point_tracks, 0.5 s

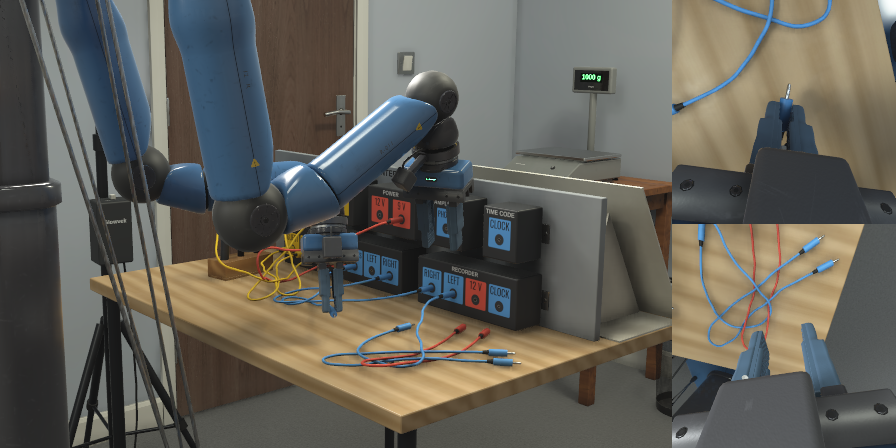R 161 22 1420, 11 91 41, 89 9 -44, 34. L -7 141 1615, 5 99 -15, -99 3 -14, 10. Base. Camera 500, 0 -98 -19
0: (435.7, 164.0, 1.371)
1: (424.5, 235.8, 1.432)
2: (457.7, 239.3, 1.409)
10: (327.7, 235.7, 1.633)
11: (322.4, 304.8, 1.613)
12: (339.8, 304.1, 1.617)
base: (0.000, 0.000, 0.000)

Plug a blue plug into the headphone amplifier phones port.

0: (435.6, 163.9, 1.371)
1: (424.4, 235.8, 1.432)
2: (457.6, 239.3, 1.409)
10: (321.5, 216.7, 1.637)
11: (327.2, 285.1, 1.618)
12: (337.6, 283.7, 1.628)
